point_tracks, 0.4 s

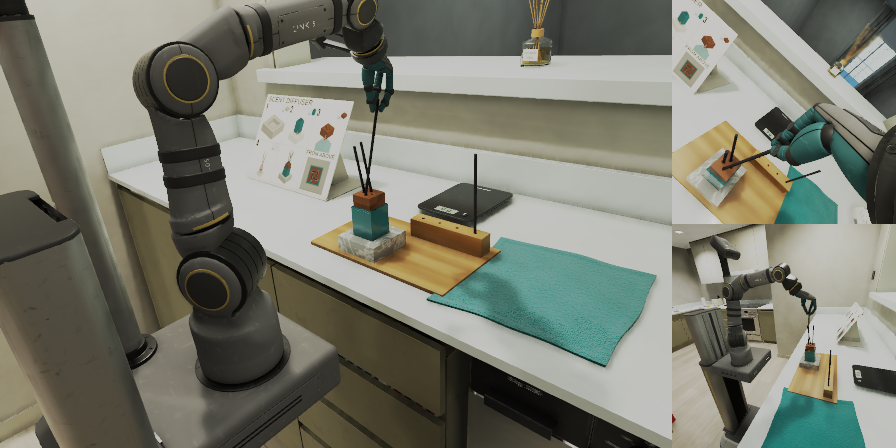R 77 -231 903, -3 84 54, 62 -41 67, 0, tips 13 32 104, 17 41 105, 3 46 105. Base. Camera 1416, -9 -90 -42
0: (379.2, 39.4, 0.839)
1: (371.5, 105.6, 0.896)
2: (377.3, 103.2, 0.910)
3: (0.013, 0.032, 0.104)
4: (0.017, 0.041, 0.105)
5: (0.003, 0.046, 0.105)
base: (0.000, 0.000, 0.000)

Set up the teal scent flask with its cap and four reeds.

0: (371.8, 62.9, 0.860)
1: (364.7, 126.1, 0.917)
2: (370.5, 123.4, 0.931)
3: (0.013, 0.034, 0.104)
4: (0.017, 0.044, 0.105)
5: (0.003, 0.045, 0.105)
